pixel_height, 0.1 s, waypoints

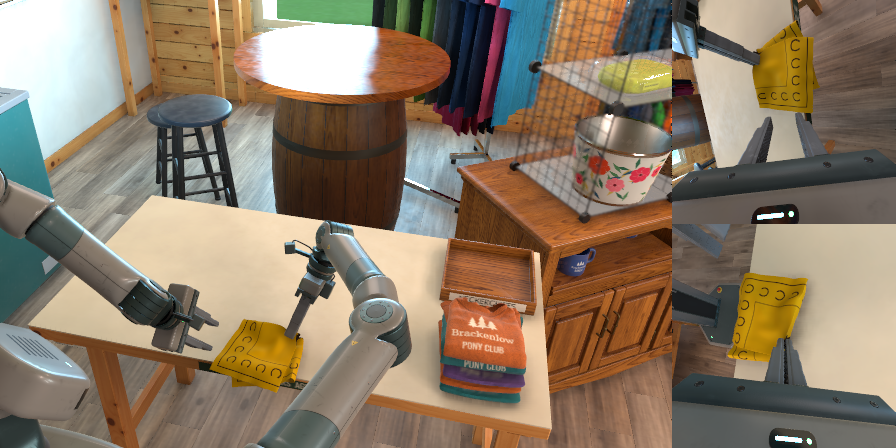R -82 1017 1077, -38 90 -21, 22 31 93, 3. L -259 957 999, 30 80 51, -19 58 -79, 43. Base. Camera 1045, 1 55 83, 100 -2 0

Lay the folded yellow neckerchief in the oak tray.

R291331027500500500497 L204346073520499497504 B500500500
